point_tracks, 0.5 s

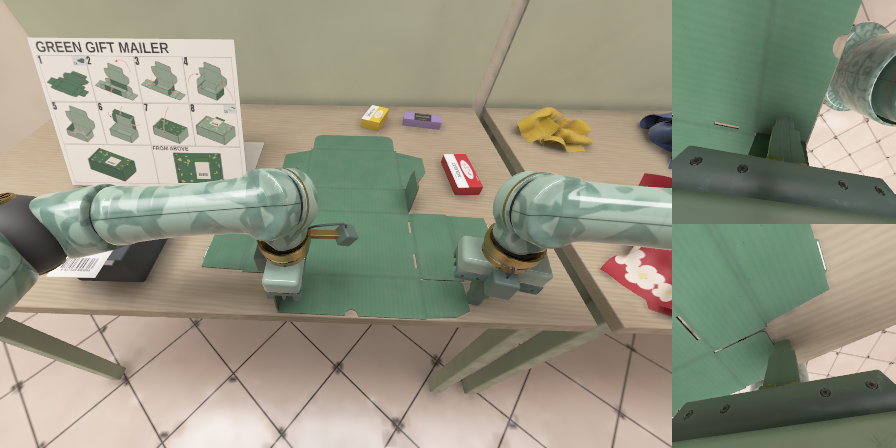R 234 122 466, 2 67 74, 96 19 -19, 0. L -70 110 474, -2 64 77, -5 76 -64, 0. Base. Camera 1228, 0 -65 -76
0: (505.0, 253.4, 0.378)
1: (467.6, 294.1, 0.468)
2: (480.2, 296.9, 0.465)
10: (285.6, 246.8, 0.382)
11: (293.1, 292.6, 0.468)
12: (294.8, 282.0, 0.481)
base: (0.000, 0.000, 0.000)

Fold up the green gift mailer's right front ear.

0: (497.6, 225.5, 0.381)
1: (465.9, 284.8, 0.451)
2: (478.6, 285.8, 0.450)
10: (286.7, 249.2, 0.386)
11: (293.8, 294.9, 0.471)
12: (295.6, 283.8, 0.484)
